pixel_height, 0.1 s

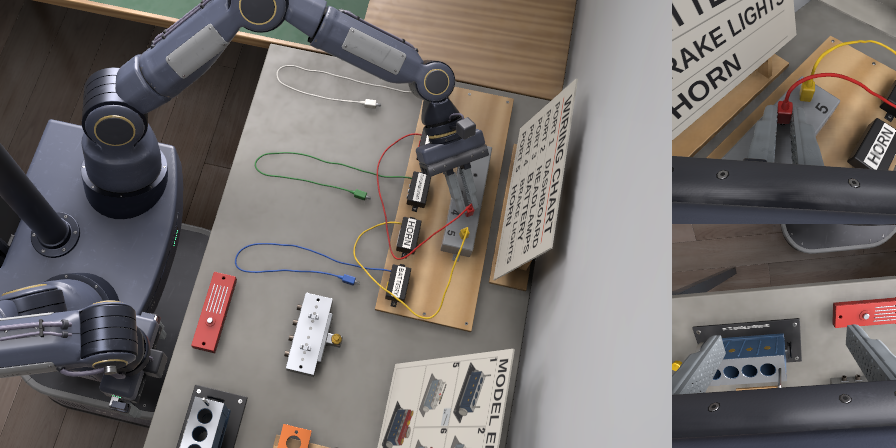R -281 1248 258, 0 100 0, 23 0 97, 110. L 231 1350 574, 31 56 -77, -93 0 -37, 12. Base. Camera 1420, 0 93 37, 100 0 0

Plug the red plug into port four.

R145371172 L465205060500500500488 B500500500
